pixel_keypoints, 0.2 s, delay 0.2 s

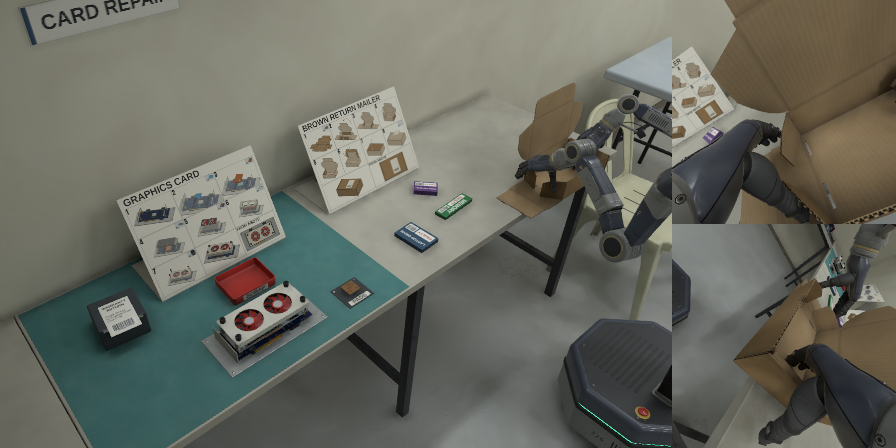R 888 -231 2124, -13 55 83, -77 47 -43, 96, tips 15 -12 123, 20 95 127, 4 106 125, -13 107 122, -28 104 102. L 676 -145 1974, 8 67 74, 68 51 -53, 96, tips 14 14 122, 21 -106 124, 4 -106 126, -13 -107 122, -28 -104 102. Base. Camera 1988, 0 -78 -63

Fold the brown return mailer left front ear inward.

R759374502753396502734417503t499501500i504500500m500500500r500500500l500500500 L719392518729444516699419517t501498501i500501501m500500499r500500500 B500500500
